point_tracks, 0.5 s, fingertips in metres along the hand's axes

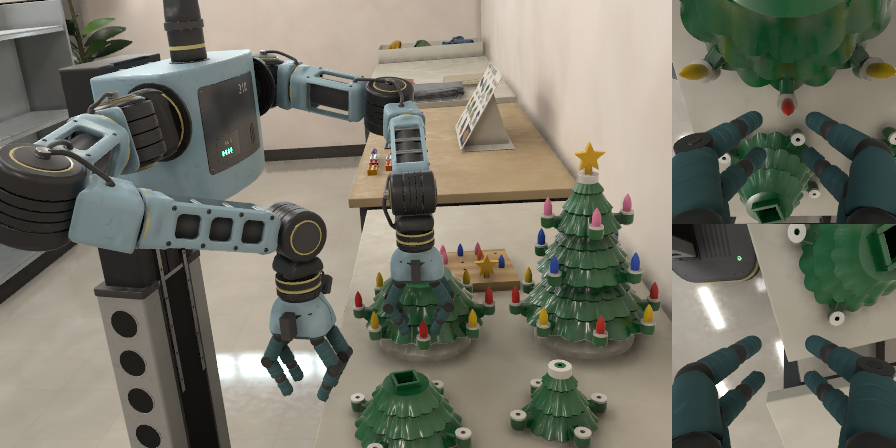R -36 217 944, 9 94 33, 93 4 -37, 37, tips 19 -27 131, 19 26 131, -19 27 131, -19 -26 131. L 137 160 1121, 9 94 33, 99 -4 -16, 36, tips 19 26 131, 19 -26 131, -19 -24 131, -19 24 131. Base. Camera 1406, -9 -94 -33
0: (299.9, 301.6, 0.905)
1: (290.2, 377.7, 0.954)
2: (328.0, 383.0, 0.934)
3 thumb: (0.019, -0.027, 0.131)
4 index: (0.019, 0.026, 0.131)
5 middle: (-0.019, 0.027, 0.131)
6 ring: (-0.019, -0.026, 0.131)
10: (415.2, 252.8, 1.081)
11: (436.4, 320.2, 1.117)
12: (401.8, 320.9, 1.126)
13 thumb: (0.019, 0.026, 0.131)
14 index: (0.019, -0.026, 0.131)
15 middle: (-0.019, -0.024, 0.131)
16 ring: (-0.019, 0.024, 0.131)
base: (0.000, 0.000, 0.000)

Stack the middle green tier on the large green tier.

0: (299.9, 302.0, 0.905)
1: (290.4, 377.9, 0.955)
2: (328.1, 383.1, 0.934)
5 middle: (-0.019, 0.026, 0.131)
10: (393.7, 246.6, 1.079)
11: (407.6, 321.6, 1.094)
12: (389.7, 308.4, 1.143)
14 index: (0.019, -0.027, 0.131)
15 middle: (-0.019, -0.026, 0.131)
16 ring: (-0.019, 0.026, 0.131)
